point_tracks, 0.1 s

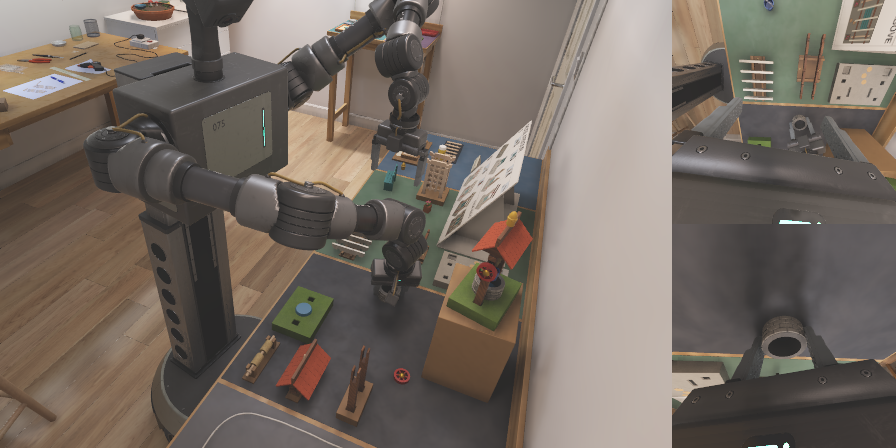R 132 165 1134, -6 55 84, -100 -5 -4, 54. L 149 -128 1137, -6 80 60, 83 37 -41, 110. Base. Camera 823, 6 -80 -60
0: (396.5, 266.9, 1.034)
1: (403.0, 289.9, 1.136)
2: (373.3, 288.7, 1.133)
10: (401.9, 127.1, 1.066)
11: (418.4, 180.3, 1.110)
12: (372.2, 163.3, 1.164)
base: (0.000, 0.000, 0.000)

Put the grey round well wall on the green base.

0: (397.1, 262.9, 1.027)
1: (401.4, 286.2, 1.129)
2: (375.6, 285.3, 1.126)
10: (401.9, 127.1, 1.066)
11: (418.3, 180.3, 1.110)
12: (372.2, 163.3, 1.164)
